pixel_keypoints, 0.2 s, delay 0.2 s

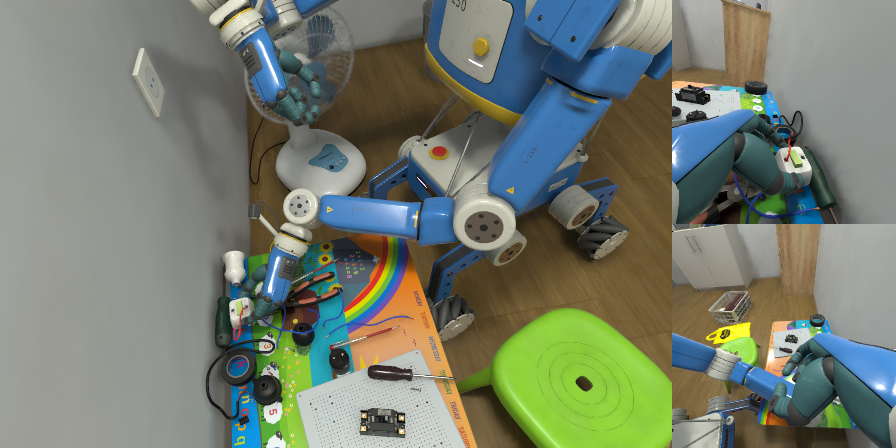R -24 -181 652, 74 29 60, -7 93 -35, 5, tips 18 32 106, 18 62 108, 6 44 74. L -174 161 820, -69 60 41, -27 -73 63, 25, tips 14 -19 125, 16 -72 126, 6 -45 63. Base. Camera 950, -11 -62 -77

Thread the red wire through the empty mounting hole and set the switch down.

R416262500484310501483335499t500499500i500500500m500500500 L451581514410621506412640518t503479496i502521495m500500500 B500500500
